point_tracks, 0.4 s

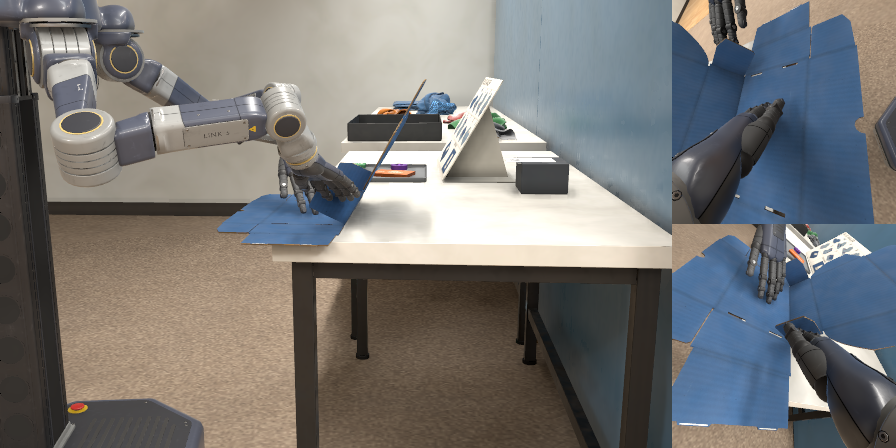R -41 -6 1331, 5 96 27, 42 -26 87, 29, tips 55 104 74, 26 142 100, 4 153 102, -18 145 98, -40 123 85. L -102 -48 1635, -8 91 40, -44 -39 81, 31, tips 55 -104 74, 27 -144 97, 4 -156 99, -18 -145 97, -40 -123 85. Base. Camera 1090, -1 -98 -21
0: (308.4, 153.8, 1.299)
1: (305.9, 222.9, 1.309)
2: (318.0, 216.0, 1.352)
3: (0.055, 0.104, 0.074)
4: (0.026, 0.142, 0.100)
5: (0.004, 0.153, 0.102)
6: (-0.018, 0.145, 0.098)
7: (-0.040, 0.123, 0.085)
10: (292.2, 150.1, 1.587)
11: (284.8, 197.4, 1.655)
12: (293.7, 205.8, 1.614)
13: (0.055, -0.104, 0.074)
14: (0.027, -0.144, 0.097)
15: (0.004, -0.156, 0.099)
16: (-0.018, -0.145, 0.097)
17: (-0.040, -0.123, 0.085)
base: (0.000, 0.000, 0.000)

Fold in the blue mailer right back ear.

0: (293.7, 151.2, 1.349)
1: (286.5, 217.5, 1.357)
2: (304.4, 213.3, 1.392)
4: (0.027, 0.142, 0.098)
5: (0.005, 0.153, 0.102)
10: (292.9, 152.8, 1.586)
11: (285.6, 200.1, 1.652)
12: (291.8, 206.7, 1.623)
14: (0.027, -0.143, 0.097)
15: (0.005, -0.144, 0.110)
